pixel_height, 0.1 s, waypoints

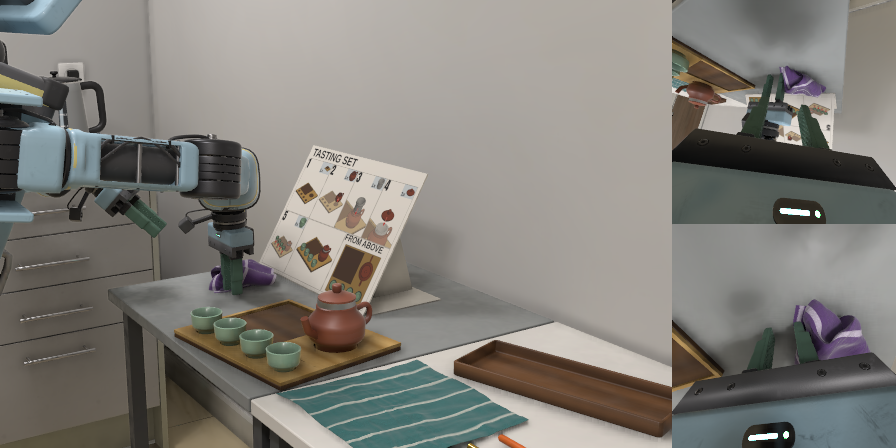R -205 563 1768, 2 100 0, -52 1 86, 28. L -354 450 1793, 74 67 -3, 4 0 100, 42. Base. Camera 579, 0 24 97, 100 0 0

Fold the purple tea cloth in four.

R231284016500496500501 L155226130500501500500 B500501500
